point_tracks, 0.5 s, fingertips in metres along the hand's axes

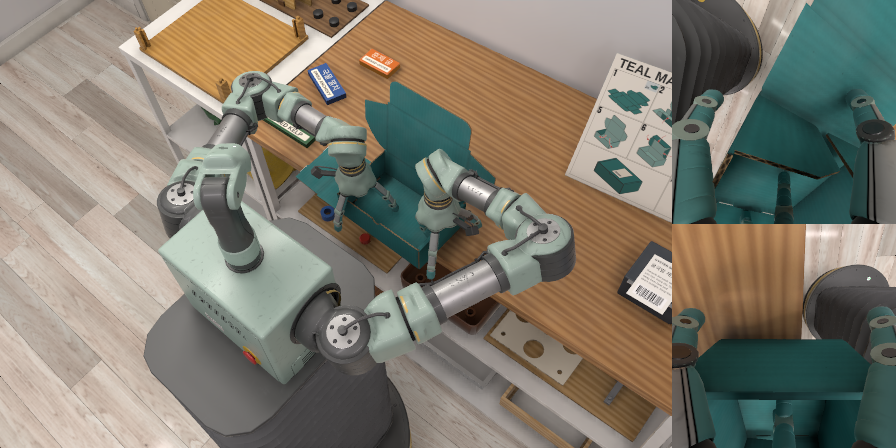R 229 31 1543, 12 55 82, -95 30 -7, 130, tips 0 -95 139, 85 49 138, -21 12 149. L 59 -49 1641, 15 52 84, -30 -79 54, 142, tips 0 82 147, 70 -40 147, -71 -41 147. Base. Camera 1346, -12 -55 -83
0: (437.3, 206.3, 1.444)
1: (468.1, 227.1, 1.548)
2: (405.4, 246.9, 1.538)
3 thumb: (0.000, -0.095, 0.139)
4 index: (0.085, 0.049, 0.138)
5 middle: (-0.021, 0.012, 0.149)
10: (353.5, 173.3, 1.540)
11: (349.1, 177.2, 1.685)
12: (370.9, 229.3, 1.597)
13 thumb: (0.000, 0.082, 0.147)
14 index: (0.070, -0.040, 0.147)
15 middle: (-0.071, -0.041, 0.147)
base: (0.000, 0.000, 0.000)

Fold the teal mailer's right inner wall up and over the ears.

0: (437.3, 206.1, 1.445)
1: (456.1, 230.7, 1.547)
2: (417.7, 242.8, 1.541)
3 thumb: (0.000, -0.047, 0.154)
4 index: (0.053, 0.031, 0.153)
5 middle: (-0.016, 0.009, 0.149)
10: (354.8, 174.9, 1.551)
11: (349.3, 181.8, 1.693)
12: (370.3, 230.1, 1.608)
13 thumb: (0.000, 0.075, 0.149)
14 index: (0.070, -0.041, 0.147)
15 middle: (-0.068, -0.035, 0.148)
base: (0.000, 0.000, 0.001)
